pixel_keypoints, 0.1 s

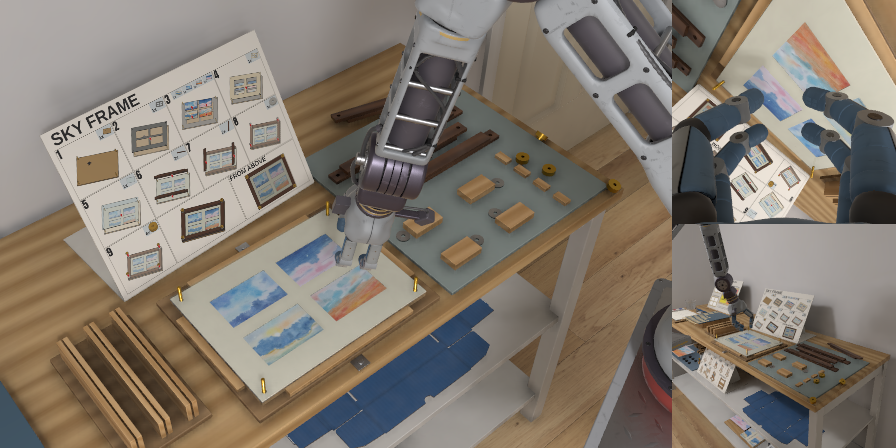R 28 27 1337, -18 40 90, -6 91 -42, 33, tips 18 -25 146, 18 24 146, -18 24 146, -18 -24 146. Base. Camera 1919, 0 -70 -72

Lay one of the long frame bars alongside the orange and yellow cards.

R533464508522493508516542505i500499500m500500500r500500500 B500500500
